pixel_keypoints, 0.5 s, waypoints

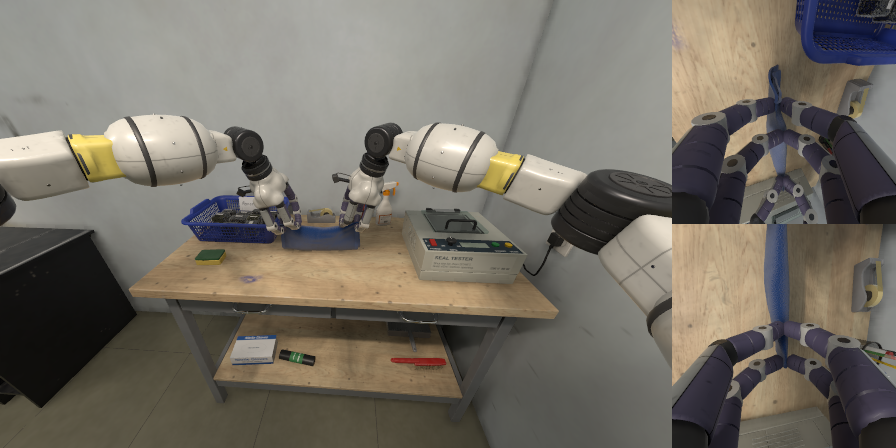R 55 -7 864, -24 68 69, 1 -71 71, 0, tips 29 -9 235, 29 9 236, -29 15 231, -29 -12 230. L -177 -6 867, 24 64 73, 1 -75 66, 1, tips 30 4 234, 29 -23 233, -29 -10 235, -29 9 235. Camera 558, 0 -88 -47

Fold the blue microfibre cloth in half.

R523463496513500497513494497t500526487i500462479m500479490r500521490 L440465497454496493453499502t500479488i500531487m500534481r500466481
